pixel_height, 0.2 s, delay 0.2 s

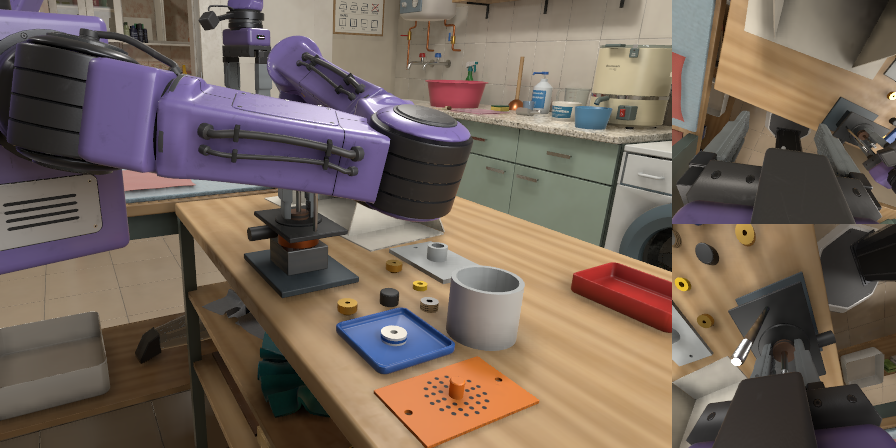R -53 222 756, 0 100 0, -95 0 -32, 30. L -171 69 1007, 0 100 0, 68 0 -74, 94. Base. Camera 328, 1 31 95, 100 -2 0

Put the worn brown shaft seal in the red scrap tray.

R298186141500500500470 B500500500
